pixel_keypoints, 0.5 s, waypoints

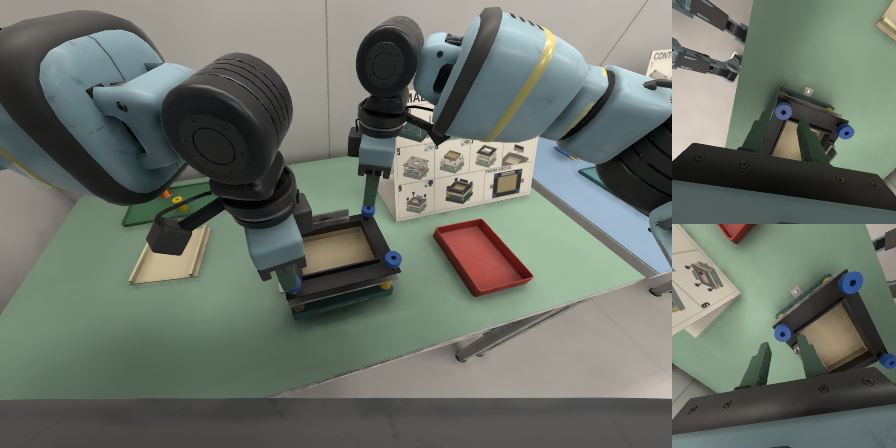R 65 -61 434, 0 66 75, -18 74 -65, 38. L -72 61 327, 0 65 76, -38 -70 61, 39. Base. Head 0 49. Camera 1336, 0 -66 -75

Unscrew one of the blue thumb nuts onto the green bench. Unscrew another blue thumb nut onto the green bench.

R540393586533459563530485578 L440509623450562581459604604 B500500500
